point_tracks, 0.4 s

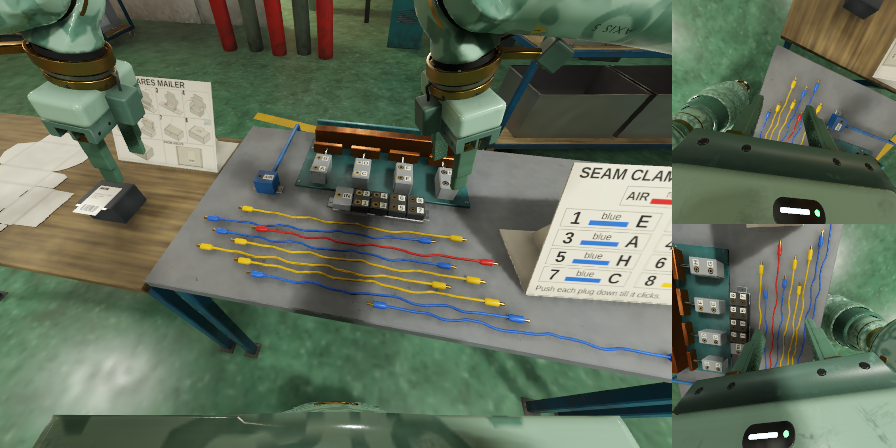R 166 -86 377, 25 56 79, 16 78 -60, 56. L -315 -96 382, -26 58 77, 2 -79 61, 56. Base. Head 0 52. Camera 573, 0 -62 -78
0: (458.1, 83.7, 0.282)
1: (437.6, 148.6, 0.400)
2: (459.5, 182.2, 0.354)
10: (83.4, 75.5, 0.290)
11: (136.0, 142.8, 0.406)
12: (109.4, 175.7, 0.359)
base: (0.000, 0.000, 0.000)
head: (0.001, 0.901)

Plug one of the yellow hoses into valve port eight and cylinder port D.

0: (457.7, 83.6, 0.284)
1: (437.4, 148.3, 0.402)
2: (459.2, 181.7, 0.356)
10: (85.3, 75.5, 0.292)
11: (137.1, 142.6, 0.407)
12: (110.6, 175.2, 0.361)
base: (0.028, -0.003, -0.039)
head: (0.000, 0.900)
